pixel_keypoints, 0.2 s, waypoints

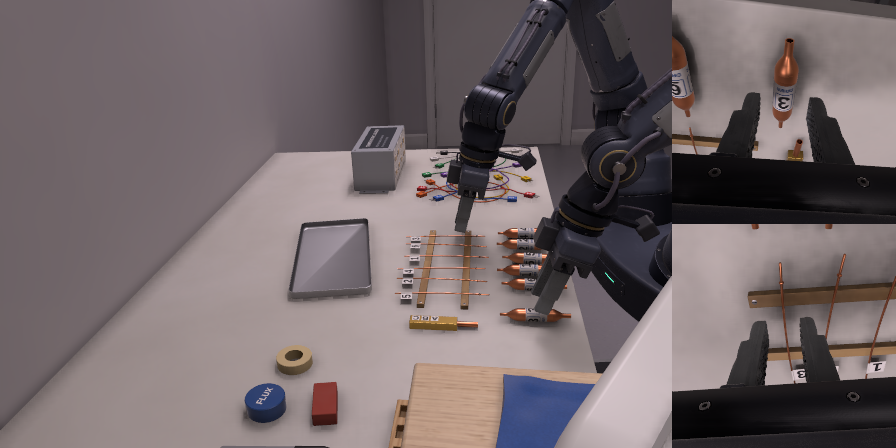R 238 -4 1148, -13 89 44, -19 42 -89, 24. L 299 106 878, -25 86 45, -19 41 -89, 36. Camera 517, -9 -91 -40

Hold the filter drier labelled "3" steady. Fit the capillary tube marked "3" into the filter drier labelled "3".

R637421506622500506622515506 L734517510702636509698606509
